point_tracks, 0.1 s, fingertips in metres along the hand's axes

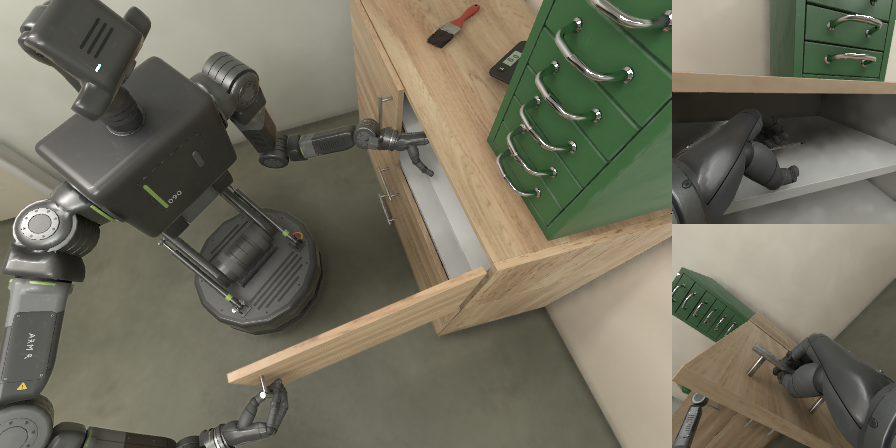R -131 349 726, 38 -82 43, 92 28 -28, 0, tips 15 49 121, 24 52 126, 4 48 124, -12 51 120, -29 57 110. L 286 -162 930, 65 74 17, -73 54 43, 43, tips 15 -18 124, 21 -76 125, 4 -76 125, -12 -77 122, -28 -79 110. Camera 830, -12 -45 -88
0: (247.4, 445.1, 0.674)
1: (270.7, 382.1, 0.729)
2: (278.7, 385.9, 0.723)
3 thumb: (0.015, 0.049, 0.121)
4 index: (0.024, 0.052, 0.126)
5 middle: (0.004, 0.048, 0.124)
6 ring: (-0.012, 0.051, 0.120)
7 little: (-0.029, 0.057, 0.110)
10: (411.8, 130.4, 0.910)
11: (428.4, 171.4, 0.944)
12: (448.0, 157.5, 0.917)
13 thumb: (0.015, -0.018, 0.124)
14 index: (0.021, -0.076, 0.125)
15 middle: (0.004, -0.076, 0.125)
16 ring: (-0.012, -0.077, 0.122)
17 little: (-0.028, -0.079, 0.110)

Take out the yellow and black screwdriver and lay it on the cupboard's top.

0: (244.0, 447.5, 0.673)
1: (268.5, 384.5, 0.728)
2: (276.5, 388.5, 0.722)
3 thumb: (0.018, 0.067, 0.111)
4 index: (0.019, 0.034, 0.118)
5 middle: (0.005, 0.043, 0.121)
6 ring: (-0.012, 0.050, 0.120)
7 little: (-0.028, 0.052, 0.109)
10: (426.4, 124.8, 0.910)
11: (443.6, 165.2, 0.946)
12: (463.2, 150.4, 0.919)
13 thumb: (0.015, -0.017, 0.124)
15 middle: (0.004, -0.075, 0.125)
17 little: (-0.027, -0.079, 0.110)
